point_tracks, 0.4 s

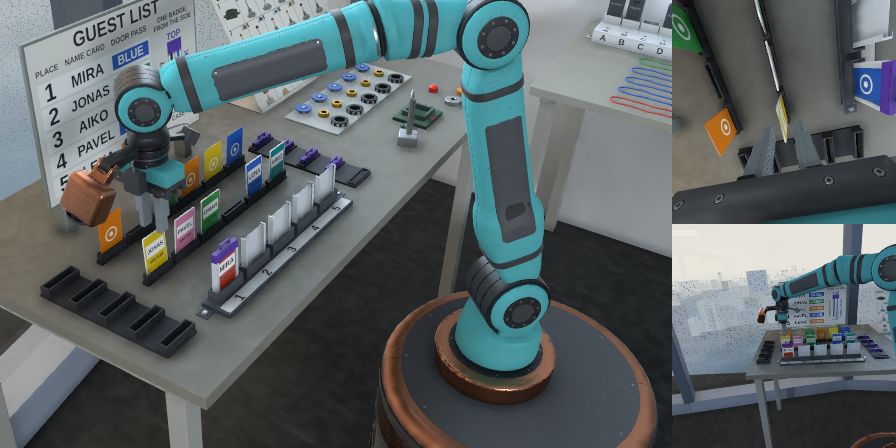R -304 -4 1335, -5 82 57, 87 32 -38, 24. Camera 1666, 6 -82 -57
0: (147.1, 157.8, 1.267)
1: (142.6, 216.1, 1.344)
2: (163.3, 224.6, 1.327)

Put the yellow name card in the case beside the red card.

0: (147.8, 164.8, 1.275)
1: (143.2, 222.3, 1.351)
2: (163.8, 230.9, 1.334)
